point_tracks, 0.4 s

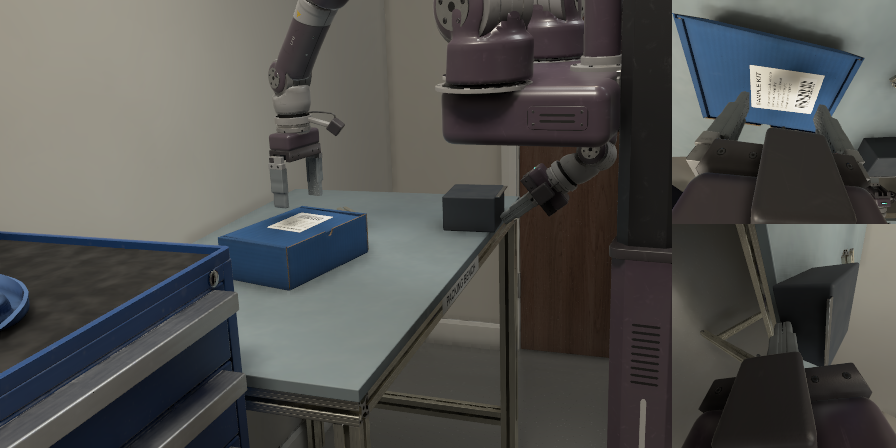R 363 -17 1758, -70 56 44, -62 -78 1, 0. L -71 -55 1579, 6 96 26, 58 -25 78, 94. Base. Camera 1266, -6 -96 -26
0: (553.5, 181.9, 1.705)
1: (510.1, 218.9, 1.758)
2: (504.1, 211.4, 1.758)
10: (293.0, 131.2, 1.548)
11: (315.6, 187.6, 1.623)
12: (278.8, 200.8, 1.535)
base: (0.000, 0.000, 0.000)

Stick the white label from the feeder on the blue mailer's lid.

0: (550.5, 180.0, 1.705)
1: (508.0, 217.9, 1.758)
2: (500.6, 208.7, 1.758)
10: (293.3, 131.1, 1.547)
11: (315.9, 187.5, 1.623)
12: (279.0, 200.7, 1.534)
